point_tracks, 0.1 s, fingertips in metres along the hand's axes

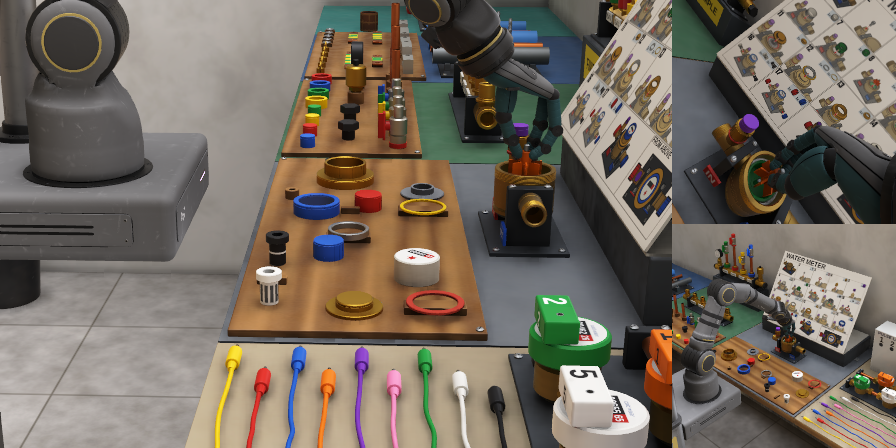R 219 -86 1294, 2 94 33, 99 -7 13, 3, tips 13 30 104, 20 45 105, 5 47 105. Base. Camera 1264, 0 -95 -32
0: (528.4, 44.7, 1.254)
1: (514.9, 148.8, 1.292)
2: (534.3, 147.6, 1.295)
3 thumb: (0.013, 0.030, 0.104)
4 index: (0.020, 0.045, 0.105)
5 middle: (0.005, 0.047, 0.105)
base: (0.000, 0.000, 0.000)

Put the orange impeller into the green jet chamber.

0: (527.6, 52.0, 1.257)
1: (515.7, 155.5, 1.296)
2: (532.4, 154.5, 1.298)
3 thumb: (0.014, 0.040, 0.101)
4 index: (0.018, 0.039, 0.103)
5 middle: (0.004, 0.042, 0.102)
